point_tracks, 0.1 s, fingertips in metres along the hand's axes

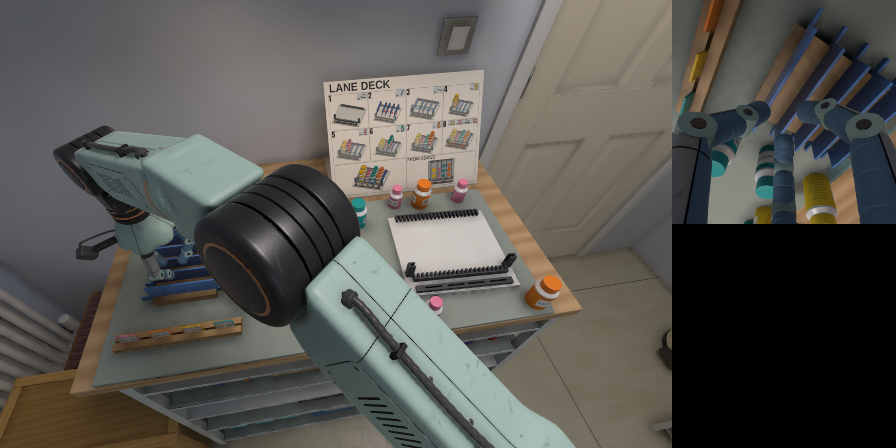R -322 78 642, 1 65 76, -17 -75 64, 26, tips 0 -22 147, 18 10 147, -18 10 147. Base. Head -9 50. Camera 1518, 0 -65 -76
0: (141.6, 222.6, 0.551)
1: (167.4, 273.0, 0.627)
2: (171.2, 253.4, 0.657)
3 thumb: (0.000, -0.022, 0.147)
4 index: (0.018, 0.010, 0.147)
5 middle: (-0.018, 0.010, 0.147)
base: (0.000, 0.000, 0.000)
head: (-0.152, 0.866)

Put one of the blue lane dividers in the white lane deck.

0: (143.4, 231.4, 0.566)
1: (168.3, 279.3, 0.643)
2: (172.0, 259.6, 0.672)
